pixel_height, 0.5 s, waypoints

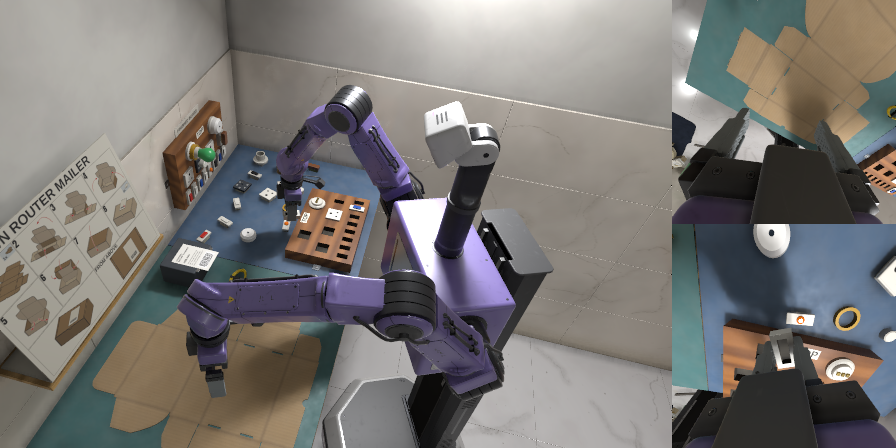R -66 1063 1143, -1 100 0, -19 0 98, 27. L -171 888 492, 0 100 0, -18 0 98, 94. Base. Camera 1162, 5 69 72, 100 -7 0

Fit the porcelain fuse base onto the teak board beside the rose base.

R336189103500546499473 L217366273 B500500500
